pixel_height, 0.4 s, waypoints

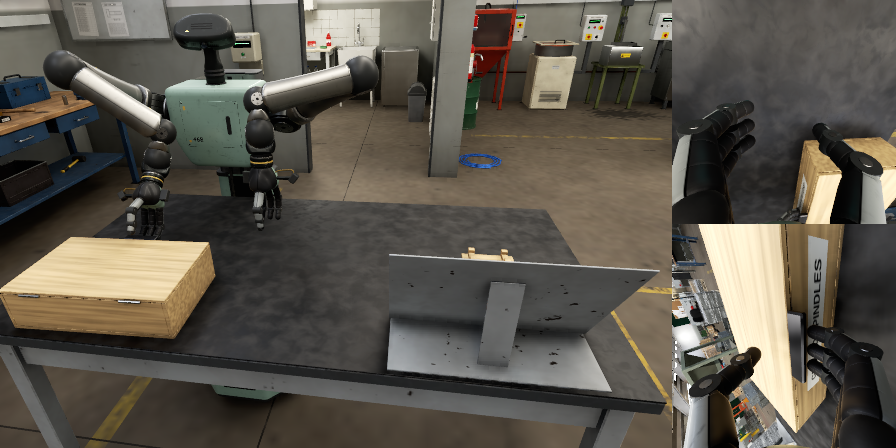R -547 545 1012, -8 66 -75, 9 75 65, 53, tips 0 -36 145, 23 35 147, 0 35 147, -23 35 147. L -208 525 1048, -2 99 -13, -15 -13 -98, 68, tips 0 43 145, 23 -42 146, 0 -42 147, -23 -42 146. Base. Camera 666, -1 46 89, 100 3 0

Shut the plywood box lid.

R143225130516500499535t500481500i500519500m500519500r500519500 L264218141500500500535t500519500i500481500m500481500r500481500 B500500500
